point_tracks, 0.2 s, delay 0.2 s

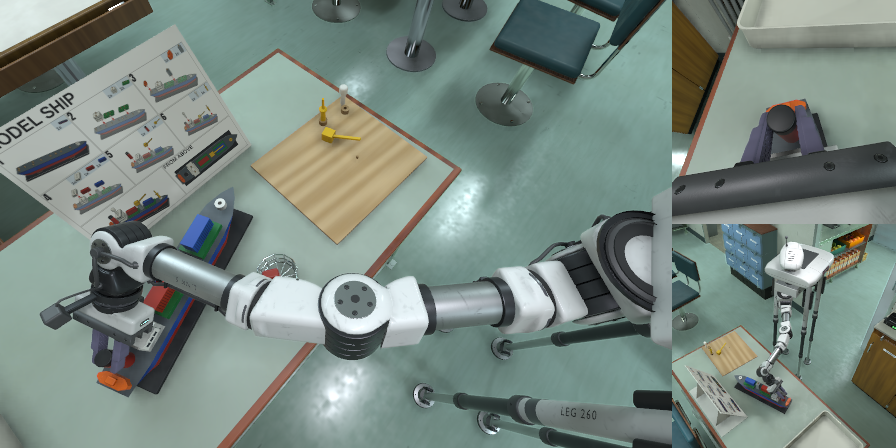R -391 233 575, -31 90 31, -92 -36 13, 27. Base. Camera 1625, 3 -42 -91
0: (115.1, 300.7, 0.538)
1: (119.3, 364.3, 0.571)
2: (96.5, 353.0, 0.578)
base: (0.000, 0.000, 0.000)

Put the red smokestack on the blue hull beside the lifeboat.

0: (118.3, 301.7, 0.546)
1: (119.2, 362.9, 0.580)
2: (102.7, 354.7, 0.585)
